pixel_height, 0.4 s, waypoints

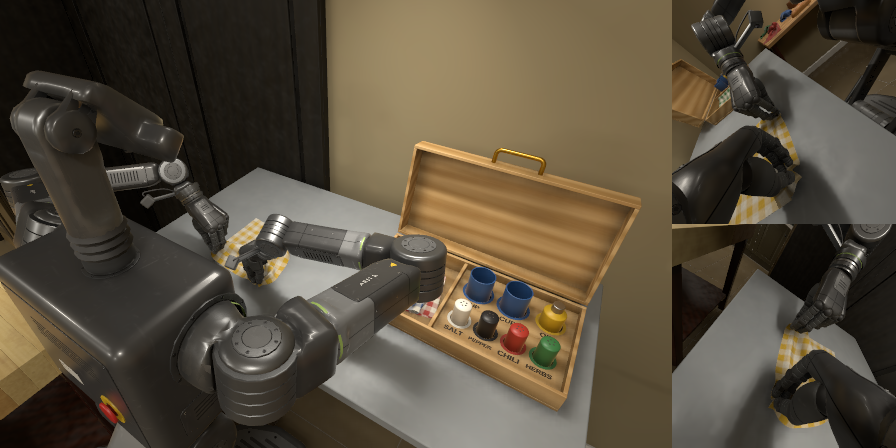R -212 705 683, 0 100 0, -67 0 74, 0, tips 14 38 125, 24 47 125, 6 49 126, -10 41 57, -21 41 52. L -343 686 782, 0 100 0, -83 0 55, 0, tips 16 -40 125, 23 -59 124, 7 -53 127, -10 -43 56, -22 -42 51. Base. Camera 724, -1 62 79, 100 1 0

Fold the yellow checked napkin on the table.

R256269049500490500500t502514495i498495498m499493496r500501499l500501499 L211240059500499500499t500488496i500502500m499509496r500500500l501501501 B500500500
